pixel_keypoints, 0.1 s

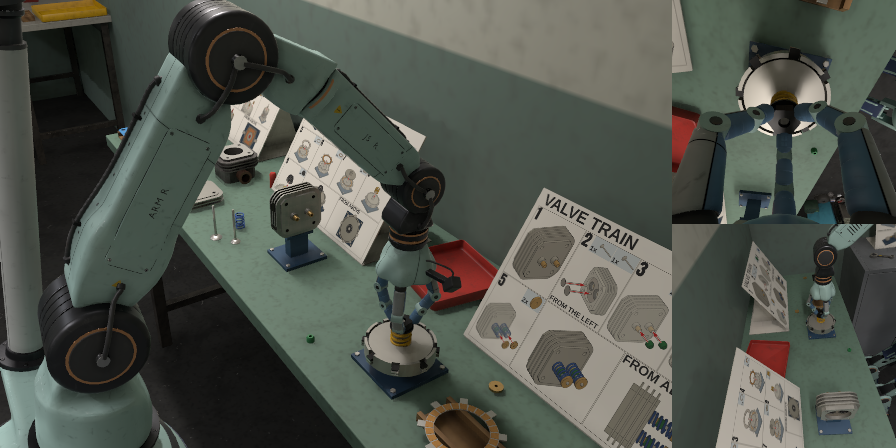R 110 156 1064, 0 87 50, -97 11 -20, 25, tips 0 -20 146, 18 10 146, -17 11 146. Base. Camera 769, 1 -87 -50

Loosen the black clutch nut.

R569548500574637498556641501t500508497i490493495m511495495
